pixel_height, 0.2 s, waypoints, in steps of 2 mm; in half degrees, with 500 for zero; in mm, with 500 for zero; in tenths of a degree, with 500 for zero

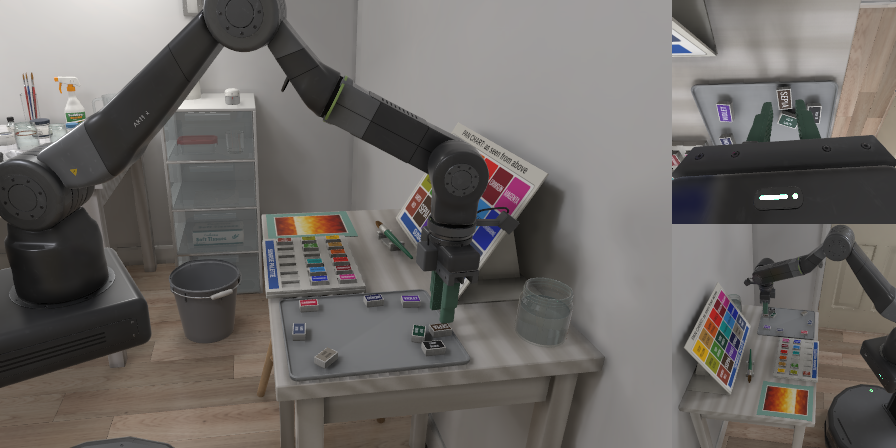R 175 441 719, 0 100 1, 23 1 -97, 28. Base. Camera 1292, 1 39 92, 100 -2 0

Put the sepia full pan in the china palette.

R442311423499499500500 B500500500
